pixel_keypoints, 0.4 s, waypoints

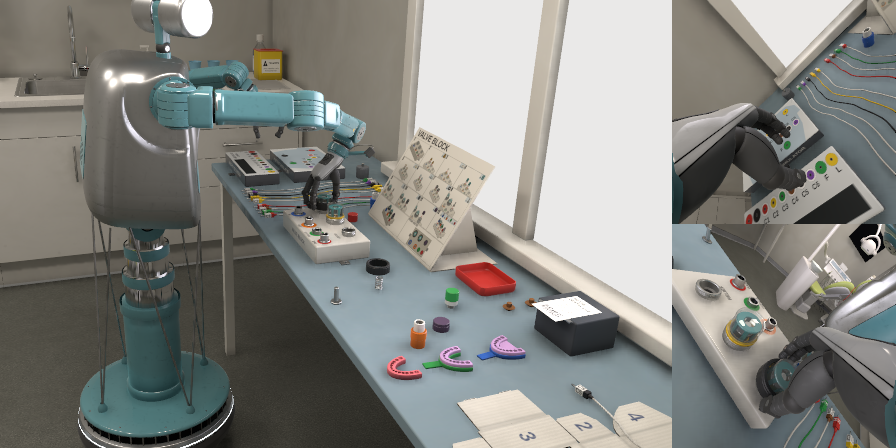R -36 -63 1934, -3 93 36, -77 21 -60, 65, tips 16 7 125, 24 87 126, 6 87 126. L -228 -302 2296, -3 93 36, -93 10 -36, 54, tips 15 -12 124, 24 -81 125, 6 -81 125. Base. Camera 716, 3 -93 -36

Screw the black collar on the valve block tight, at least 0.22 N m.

R487405500497462499476470501t500500500i500496500m500492500 L432311500420365499443364501t500500500i500500500m500500500
